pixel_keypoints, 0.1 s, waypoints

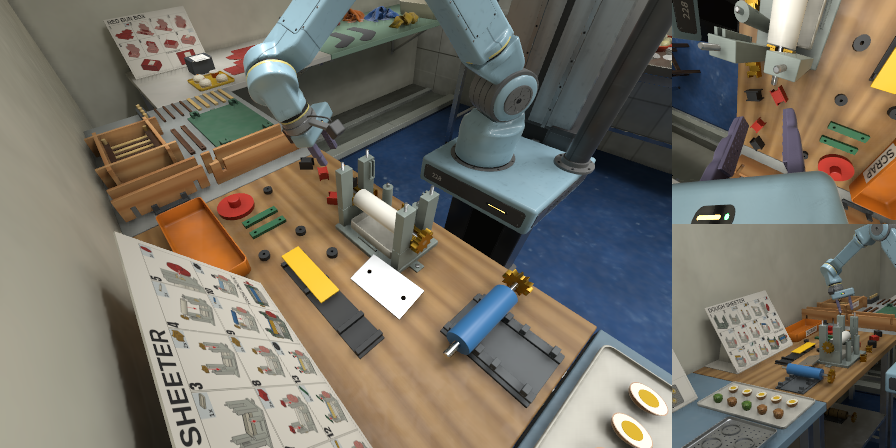R -28 -141 653, 43 59 69, -40 81 -44, 42. Base. Camera 539, -6 -71 -70

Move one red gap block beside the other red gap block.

R455347590487399575478426569 B500501500
